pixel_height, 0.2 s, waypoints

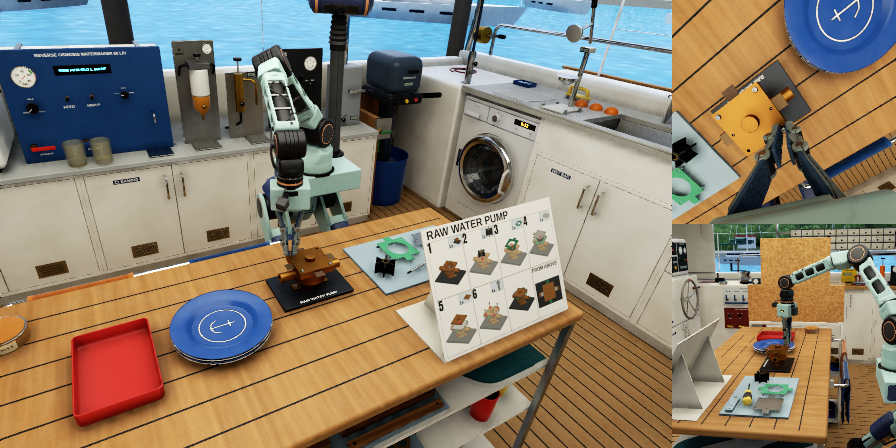R -90 626 952, 0 100 -1, -99 0 -14, 8. Base. Camera 745, 2 50 87, 100 -5 0

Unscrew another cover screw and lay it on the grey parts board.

R289246119500501500492 B500500500
